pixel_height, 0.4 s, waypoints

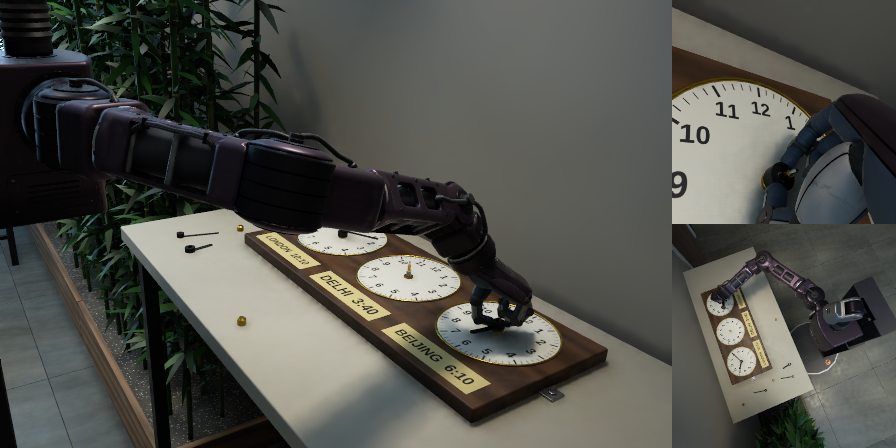R 244 446 766, 0 100 0, 100 0 -5, 7, tips 15 25 90, 15 51 91, 6 38 54, -9 35 49, -18 35 44. Base. Camera 474, 1 36 93, 100 -3 0

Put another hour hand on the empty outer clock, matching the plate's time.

R498327028500500500504t500497500i500503500m500500500r500500500l500499501 B500500500
